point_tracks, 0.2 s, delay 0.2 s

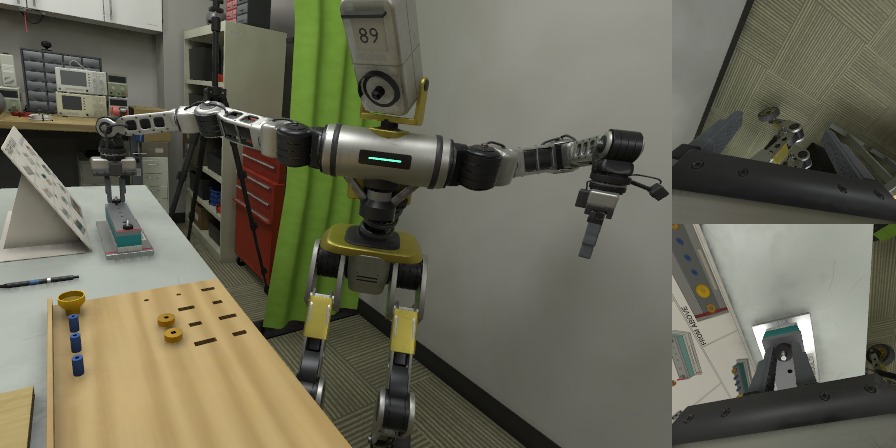R -656 -76 1173, -10 95 30, 82 -9 57, 22. L 535 45 831, -11 95 30, -60 18 -78, 110. Base. Camera 441, 11 -95 -30
0: (112.4, 157.4, 1.137)
1: (107.0, 197.9, 1.161)
2: (123.2, 197.1, 1.185)
10: (605.3, 189.1, 0.796)
11: (584.6, 251.6, 0.781)
12: (590.6, 238.1, 0.882)
base: (0.000, 0.000, 0.000)

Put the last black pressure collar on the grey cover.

0: (112.6, 160.4, 1.139)
1: (109.2, 200.7, 1.166)
2: (121.4, 200.0, 1.184)
10: (605.4, 189.2, 0.796)
11: (584.6, 251.6, 0.780)
12: (590.6, 238.1, 0.882)
